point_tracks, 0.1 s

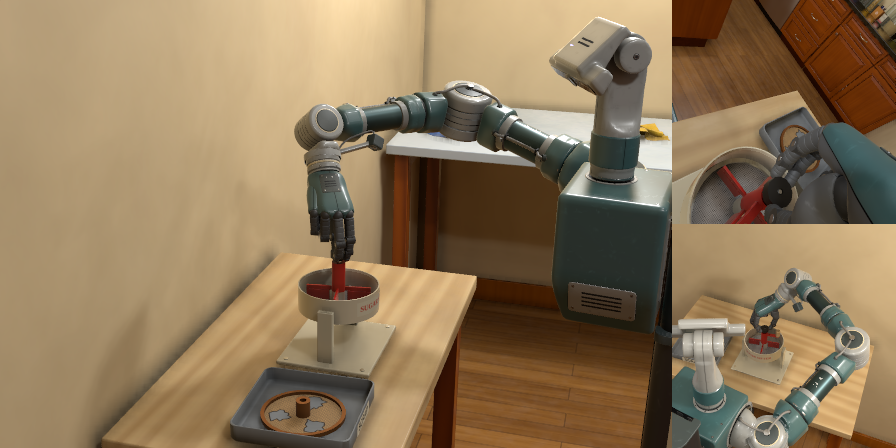R 5 46 1699, -1 94 35, 22 34 -91, 23, tips 15 28 124, 24 66 125, 6 66 124, -10 40 60, -21 40 54. Base. Camera 826, 0 -94 -35
0: (338.3, 184.3, 1.657)
1: (335.0, 244.6, 1.718)
2: (340.4, 253.5, 1.679)
3: (0.015, 0.028, 0.124)
4: (0.024, 0.066, 0.125)
5: (0.006, 0.066, 0.124)
6: (-0.010, 0.040, 0.060)
7: (-0.021, 0.040, 0.054)
base: (0.000, 0.000, 0.000)

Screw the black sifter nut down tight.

0: (338.9, 183.9, 1.656)
1: (339.8, 245.8, 1.711)
2: (335.8, 251.4, 1.686)
3: (0.018, 0.043, 0.119)
4: (0.022, 0.055, 0.122)
5: (0.006, 0.058, 0.122)
6: (-0.010, 0.041, 0.058)
7: (-0.021, 0.041, 0.052)
